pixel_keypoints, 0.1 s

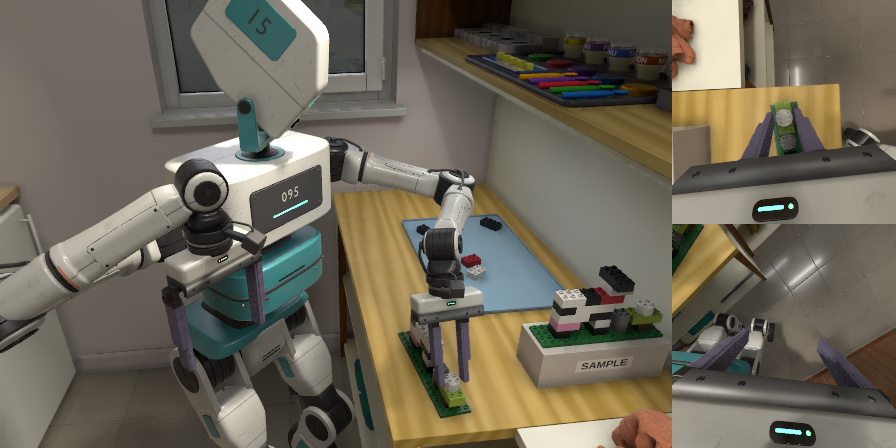R -175 178 793, 2 89 45, -64 36 -68, 128. L 224 294 969, 10 99 12, -98 12 -17, 38. Base. Camera 775, -2 -89 -45

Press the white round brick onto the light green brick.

R379571500 L610636500597730499630721501 B500500500
